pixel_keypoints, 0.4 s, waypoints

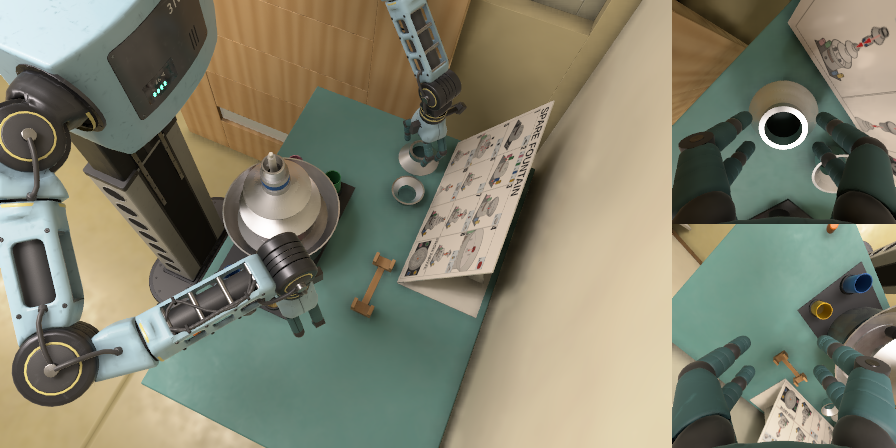R -71 145 923, -1 41 91, -47 -81 35, 68, tips 19 -42 131, 19 42 131, -19 42 131, -19 -42 131. L 214 -191 1282, -1 41 91, 43 83 -36, 66, tips 19 41 131, 19 -41 131, -19 -41 131, -19 41 131. Base. Camera 1143, 1 -41 -91

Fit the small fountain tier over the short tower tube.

R455590500469650501450590499t500500500i500500500m500500500r500500500 L592347510592410509574367510t500500500i500500499m500500500r500500500 B500500500
